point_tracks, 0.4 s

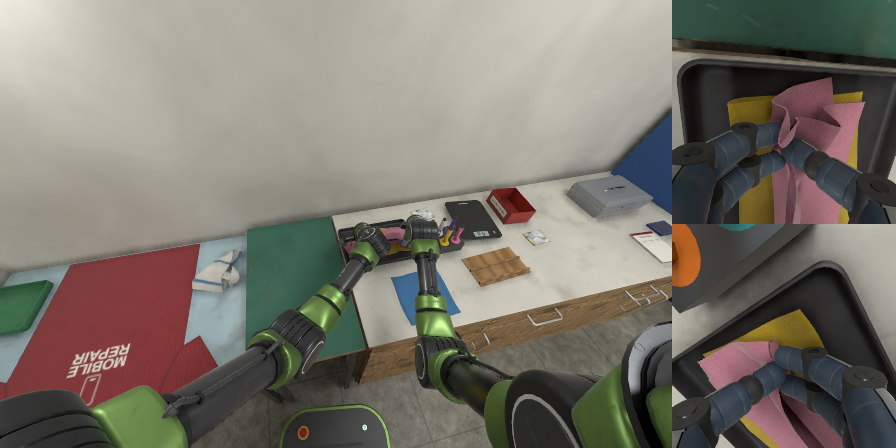R 267 67 984, -5 45 89, -27 85 -44, 0, tips 0 -8 142, 12 2 145, -12 4 145. L 86 94 960, -5 45 89, -20 -88 43, 0, tips 0 8 142, 12 -8 144, -12 -5 145. Base. Camera 1681, 0 -65 -76
0: (413.7, 226.7, 0.877)
1: (404.1, 237.9, 0.989)
2: (403.3, 242.4, 0.980)
3: (0.000, -0.008, 0.142)
4: (0.012, 0.002, 0.145)
5: (-0.012, 0.004, 0.145)
10: (362.4, 234.9, 0.853)
11: (357.2, 245.4, 0.964)
12: (358.4, 250.2, 0.956)
13: (0.000, 0.008, 0.142)
14: (0.012, -0.008, 0.144)
15: (-0.012, -0.005, 0.145)
base: (0.000, 0.000, 0.000)

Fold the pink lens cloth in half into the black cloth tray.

0: (414.4, 230.5, 0.877)
1: (404.8, 241.0, 0.990)
2: (403.9, 246.2, 0.980)
3: (0.000, -0.013, 0.144)
4: (0.012, 0.012, 0.146)
5: (-0.012, 0.012, 0.146)
10: (362.8, 239.1, 0.853)
11: (357.4, 248.7, 0.965)
12: (358.9, 254.4, 0.955)
13: (0.000, 0.013, 0.144)
14: (0.012, -0.013, 0.146)
15: (-0.012, -0.011, 0.146)
